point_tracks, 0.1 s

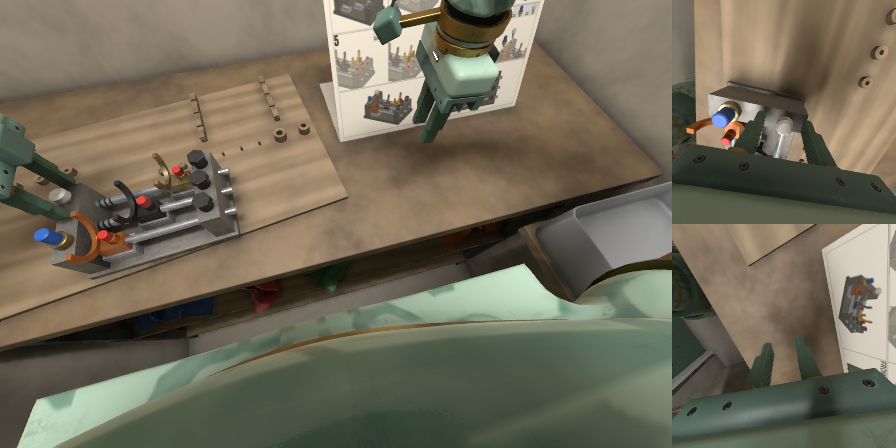R 138 -154 380, -1 40 91, -15 -91 40, 30. L -412 -42 365, -1 41 91, -32 -87 38, 50. Base. Camera 1253, 0 -41 -91
0: (460.5, 40.3, 0.271)
1: (428.6, 136.6, 0.370)
2: (419.1, 112.5, 0.390)
10: (-59.7, 136.3, 0.255)
11: (61.1, 176.2, 0.378)
12: (55.7, 215.2, 0.351)
base: (0.000, 0.000, 0.000)

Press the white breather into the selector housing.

0: (460.2, 40.6, 0.271)
1: (428.4, 136.6, 0.371)
2: (419.0, 112.5, 0.391)
10: (-64.9, 131.7, 0.252)
11: (58.5, 173.7, 0.375)
12: (52.8, 212.8, 0.348)
